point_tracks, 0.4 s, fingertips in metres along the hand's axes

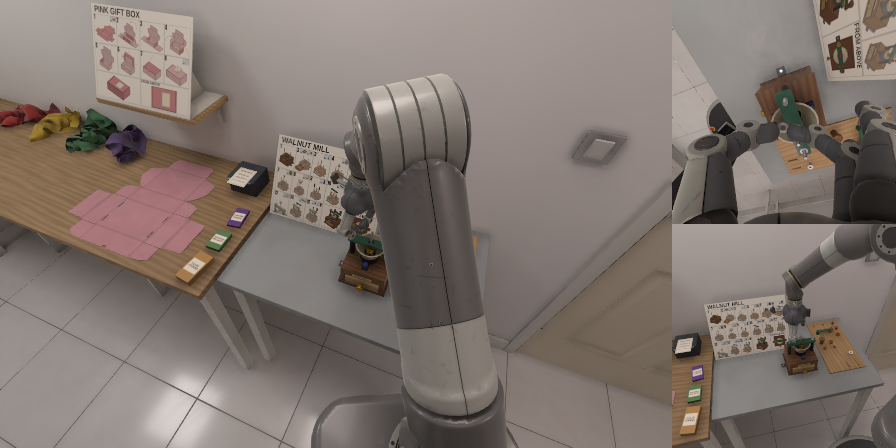R 66 15 914, 0 68 74, 70 -53 48, 8, tips 0 -18 158, 30 100 174, 0 14 160, -30 100 174. Base. Camera 900, 0 -67 -74
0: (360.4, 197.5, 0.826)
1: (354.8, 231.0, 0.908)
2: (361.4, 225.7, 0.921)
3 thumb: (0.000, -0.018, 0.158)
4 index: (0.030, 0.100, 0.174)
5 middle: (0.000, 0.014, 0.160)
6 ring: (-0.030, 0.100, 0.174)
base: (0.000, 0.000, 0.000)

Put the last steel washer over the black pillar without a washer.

0: (354.5, 198.7, 0.852)
1: (350.4, 230.2, 0.936)
2: (354.9, 226.6, 0.946)
3 thumb: (0.000, -0.016, 0.156)
5 middle: (0.000, 0.009, 0.158)
